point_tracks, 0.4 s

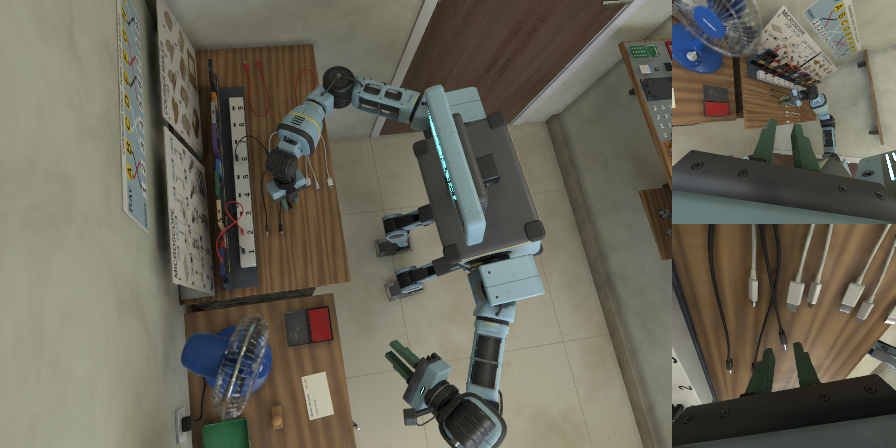R -147 -67 1466, 3 50 87, 85 -47 24, 27. L 125 275 989, -60 -49 63, 27 -87 -42, 22. Base. Camera 1436, 11 -28 -95
0: (284.6, 180.5, 1.362)
1: (282.8, 205.4, 1.460)
2: (295.6, 198.7, 1.472)
10: (434.1, 390.4, 0.913)
11: (396.2, 343.1, 0.980)
12: (389.9, 357.7, 0.998)
base: (0.000, 0.000, 0.000)

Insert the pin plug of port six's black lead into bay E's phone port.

0: (283.9, 179.8, 1.384)
1: (281.5, 204.3, 1.482)
2: (294.5, 198.4, 1.493)
10: (434.1, 390.5, 0.914)
11: (396.2, 343.2, 0.980)
12: (389.9, 357.8, 0.998)
